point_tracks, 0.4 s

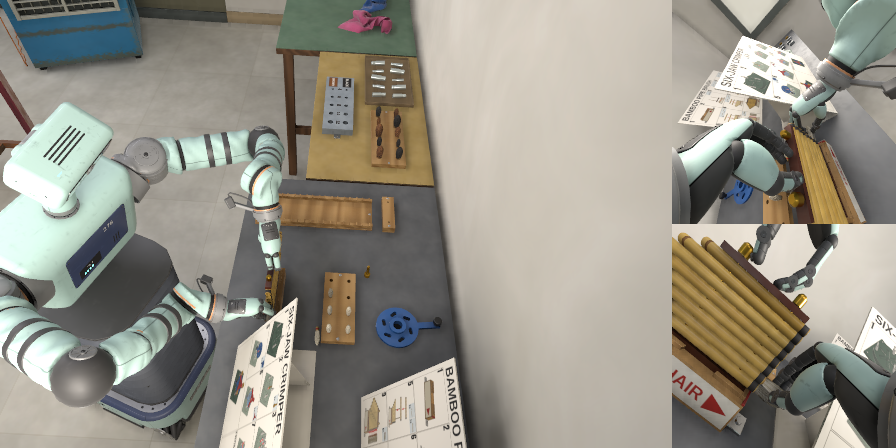R -164 222 1078, 46 48 75, 89 -24 -40, 5, tips 12 30 104, 17 47 105, 4 48 105. L -155 85 1060, -7 57 82, -31 -79 53, 21, tips 13 -23 105, 17 -56 106, 4 -56 105. Base. Camera 1063, 5 -62 -78
0: (235.5, 297.5, 0.988)
1: (262.5, 315.7, 1.083)
2: (271.2, 314.1, 1.073)
3: (0.012, 0.030, 0.104)
4: (0.017, 0.047, 0.105)
5: (0.004, 0.048, 0.105)
10: (266.6, 230.6, 0.962)
11: (267.7, 251.9, 1.071)
12: (271.6, 266.2, 1.049)
13: (0.013, -0.023, 0.105)
14: (0.017, -0.056, 0.106)
15: (0.004, -0.056, 0.105)
base: (0.000, 0.000, 0.000)

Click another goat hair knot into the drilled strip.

0: (236.6, 294.5, 0.994)
1: (264.2, 312.7, 1.088)
2: (271.0, 311.5, 1.080)
3: (0.016, 0.058, 0.090)
4: (0.016, 0.026, 0.096)
5: (0.004, 0.039, 0.101)
10: (267.2, 233.8, 0.967)
11: (267.8, 253.1, 1.077)
12: (272.3, 269.6, 1.053)
14: (0.018, -0.068, 0.107)
